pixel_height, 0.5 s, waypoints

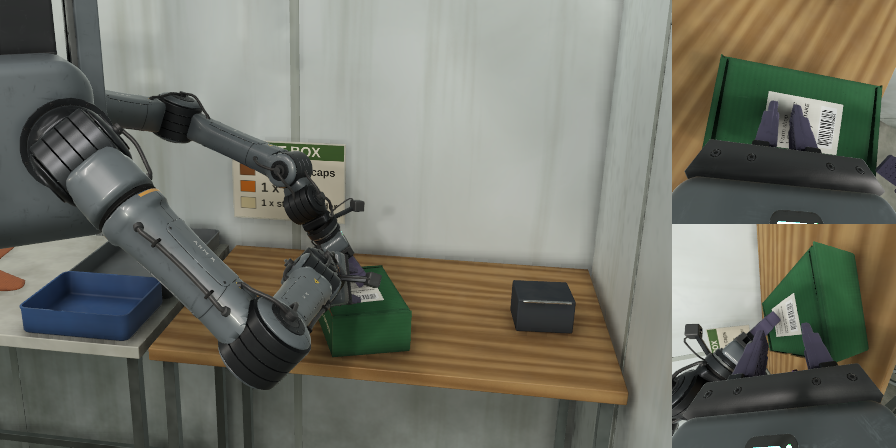R 34 621 1451, 35 46 82, 9 85 -52, 48. L 56 659 1585, 57 82 10, 18 0 -98, 19. Base. Camera 766, 0 32 95, 100 -1 0

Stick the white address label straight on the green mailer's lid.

R328266209500500500511 L363275126500500500499 B500500500
